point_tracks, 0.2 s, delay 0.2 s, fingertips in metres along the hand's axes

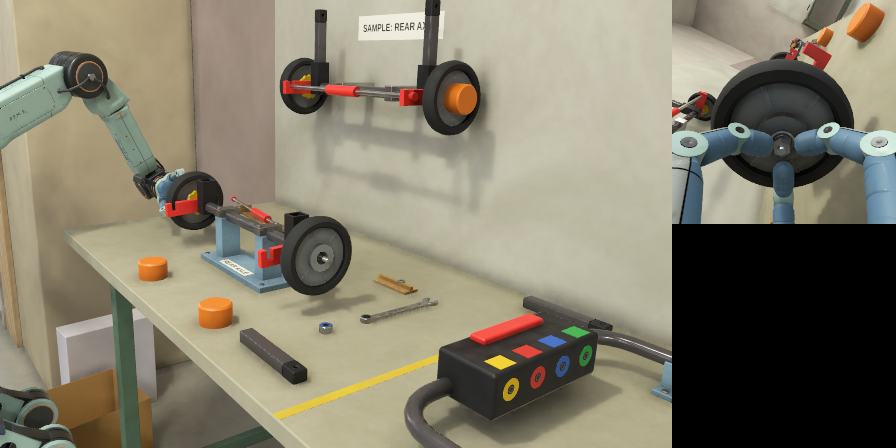R -346 -59 1469, 59 22 -78, 4 95 30, 21, tips 0 -18 133, 16 9 133, -16 9 133. Base. Camera 422, 2 -97 -25
0: (169.8, 189.4, 1.562)
1: (188.2, 189.9, 1.463)
2: (190.2, 206.6, 1.475)
3 thumb: (0.000, -0.018, 0.133)
4 index: (0.016, 0.009, 0.133)
5 middle: (-0.016, 0.009, 0.133)
base: (0.000, 0.000, 0.000)

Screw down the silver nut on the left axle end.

0: (168.9, 189.3, 1.561)
1: (194.6, 192.3, 1.474)
2: (182.5, 204.6, 1.462)
3 thumb: (0.000, -0.019, 0.133)
4 index: (0.017, 0.010, 0.133)
5 middle: (-0.017, 0.009, 0.133)
